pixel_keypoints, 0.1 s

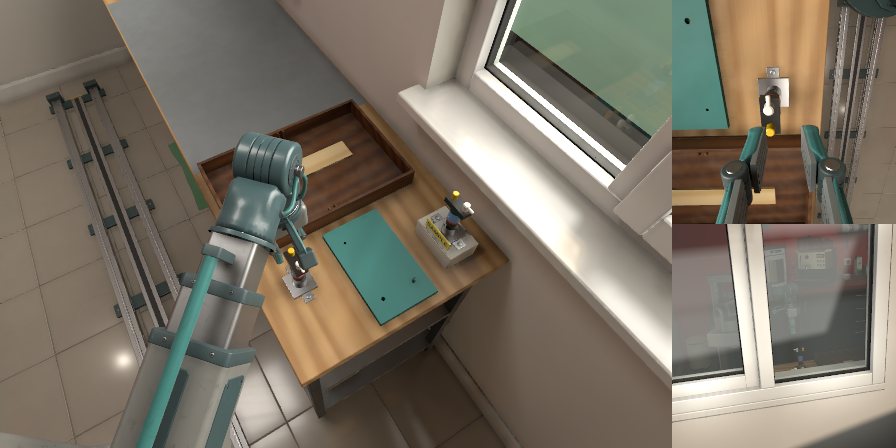R -84 43 734, 1 52 85, -85 45 -27, 28. Base. Camera 1659, -1 -53 -85

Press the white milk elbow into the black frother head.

R441479493462526494438546493
